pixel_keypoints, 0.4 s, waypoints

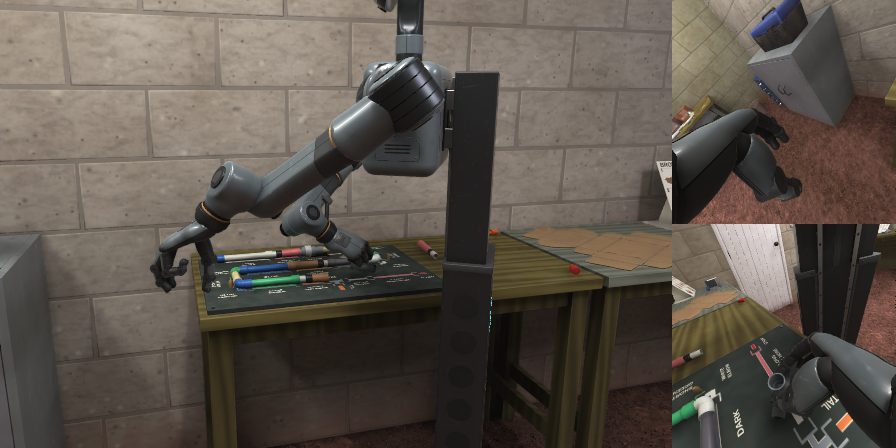R 73 95 1626, 30 52 80, 83 26 -49, 10, tips 17 27 124, 25 64 125, 6 44 67, -13 41 60. L -282 114 1083, -1 98 22, 99 4 -14, 56, tips 16 -11 123, 27 -83 124, 6 -83 124, -13 -40 67. Base. Camera 543, 0 -97 -23

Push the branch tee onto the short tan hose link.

R501533491515556492521559494t501506499i500495499m500500500r500500500 L349496499372590499331586499t501501501i500500500m500500500r500500500 B500500500
